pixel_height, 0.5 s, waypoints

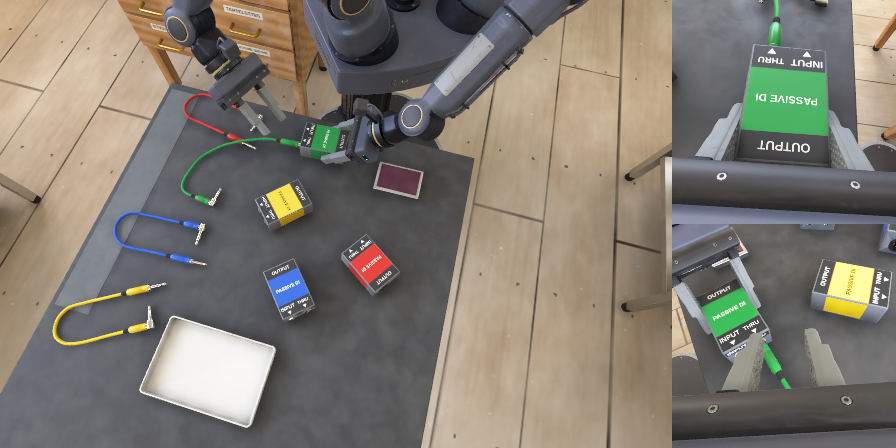R -124 662 472, 59 62 -51, -65 -1 -76, 36. L -3 744 472, -76 63 16, 21 0 98, 65. Camera 766, 1 93 35, 100 -1 0

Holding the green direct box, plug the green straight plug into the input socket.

R286133054502447502500 L330144022500500500490
